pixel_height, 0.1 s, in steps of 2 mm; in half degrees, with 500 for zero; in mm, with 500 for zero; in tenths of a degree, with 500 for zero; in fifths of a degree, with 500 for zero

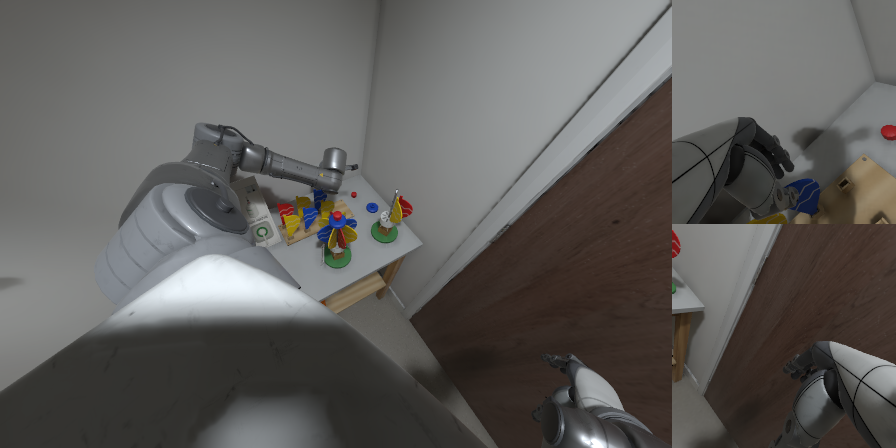R 437 583 2, 0 100 0, 69 0 73, 104, tips 9 -10 133, 25 112 135, 7 113 135, -11 113 131. L -57 676 687, -11 99 -6, 41 -1 -91, 19, tips 16 -33 134, 25 -68 135, 6 -68 135, -11 -43 71. Base. Head 43 54. Camera 1603, 0 81 59, 100 0 0

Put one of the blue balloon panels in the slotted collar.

R542385510 L322190451501500500501t500500500m500500500r500500499 B500500500
